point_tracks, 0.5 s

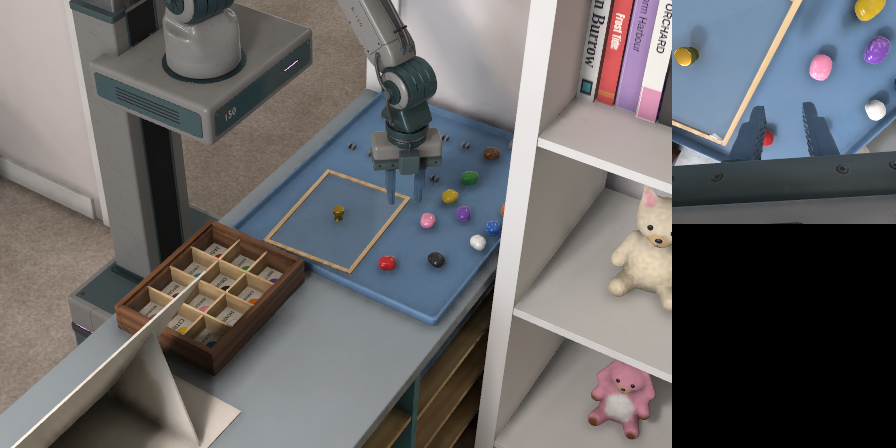R 115 -49 1889, 1 76 65, 99 -7 7, 34. Base. Camera 1291, 0 -76 -65
0: (405.6, 136.2, 1.811)
1: (387.5, 194.9, 1.887)
2: (419.2, 192.6, 1.891)
base: (0.000, 0.000, 0.000)

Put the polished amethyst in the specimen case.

0: (464.2, 126.4, 1.850)
1: (444.3, 181.6, 1.932)
2: (475.7, 184.9, 1.924)
